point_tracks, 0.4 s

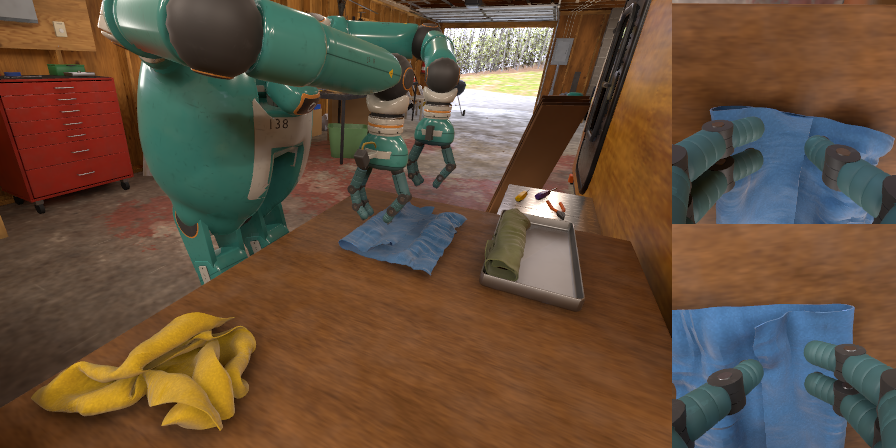R 77 -21 674, -4 91 42, -84 -26 47, 26, tips 0 -22 145, 12 21 147, -12 21 147. L 222 -106 872, -3 91 40, 85 24 -48, 26, tips 0 22 145, 12 -21 147, -12 -21 147. Base. Camera 1138, 3 -91 -41
0: (382.4, 147.7, 0.624)
1: (387.4, 214.5, 0.663)
2: (365.4, 208.6, 0.685)
3: (0.000, -0.022, 0.145)
4: (0.012, 0.021, 0.147)
5: (-0.012, 0.021, 0.147)
10: (433.8, 128.6, 0.824)
11: (436.0, 180.9, 0.861)
12: (417.7, 177.4, 0.883)
13: (0.000, 0.022, 0.145)
14: (0.012, -0.021, 0.147)
15: (-0.012, -0.021, 0.147)
base: (0.000, 0.000, 0.000)

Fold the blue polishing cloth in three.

0: (388.4, 144.5, 0.616)
1: (393.1, 212.4, 0.655)
2: (370.8, 206.6, 0.677)
10: (438.4, 126.3, 0.813)
11: (440.5, 179.4, 0.851)
12: (421.7, 175.9, 0.873)
14: (0.012, -0.020, 0.146)
15: (-0.012, -0.021, 0.146)
